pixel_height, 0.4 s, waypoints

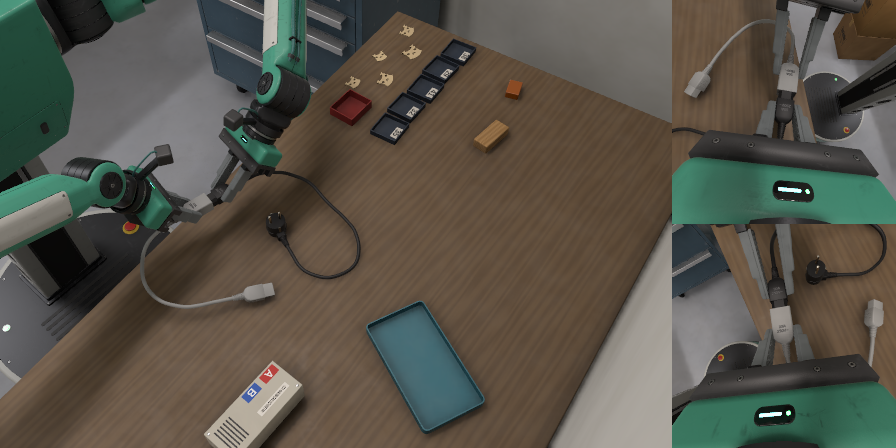R -292 919 683, 46 82 35, 61 0 -79, 28. L -234 920 727, -57 69 -44, -61 0 79, 25. Camera 1011, -3 82 58, 100 4 0

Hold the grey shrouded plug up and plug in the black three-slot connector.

R188208092500500500472 L211195090497500504475
